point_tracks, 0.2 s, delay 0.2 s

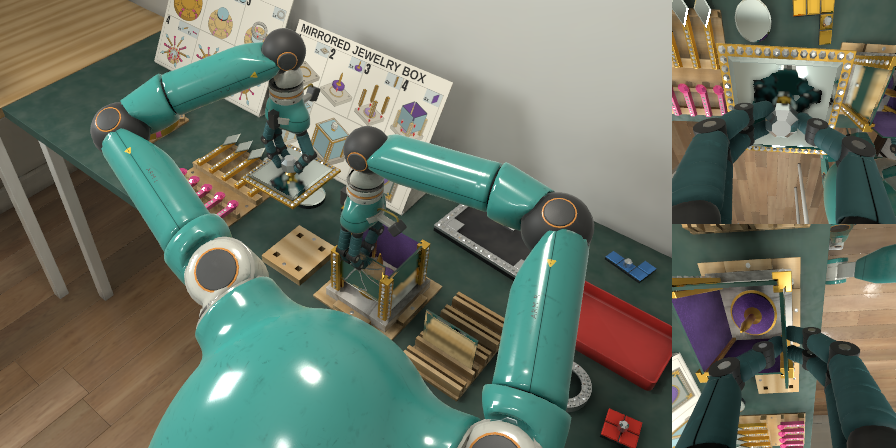R 45 56 1183, -1 72 70, -65 53 -55, 0, tips 0 -7 144, 12 8 146, -12 8 146. L -85 -116 1266, 0 71 70, 76 45 -46, 22, tips 0 19 144, 12 -19 146, -12 -20 146. Base. Camera 1798, 0 -71 -70
0: (363.3, 204.5, 1.099)
1: (364.1, 251.8, 1.188)
2: (357.0, 258.1, 1.177)
3: (0.000, -0.007, 0.144)
4: (0.012, 0.008, 0.146)
5: (-0.012, 0.008, 0.146)
10: (286.5, 108.2, 1.182)
11: (298.0, 166.0, 1.256)
12: (281.7, 156.8, 1.275)
13: (0.000, 0.019, 0.144)
14: (0.012, -0.019, 0.146)
15: (-0.012, -0.020, 0.146)
base: (0.000, 0.000, 0.000)

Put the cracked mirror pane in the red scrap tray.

0: (365.6, 167.1, 1.043)
1: (366.7, 219.6, 1.132)
2: (359.3, 225.9, 1.121)
3: (0.000, 0.021, 0.126)
4: (0.012, -0.015, 0.133)
5: (-0.012, -0.015, 0.133)
10: (286.5, 107.9, 1.181)
11: (295.0, 164.1, 1.259)
12: (284.5, 158.2, 1.271)
13: (0.000, -0.010, 0.129)
14: (0.012, 0.005, 0.136)
15: (-0.012, 0.005, 0.136)
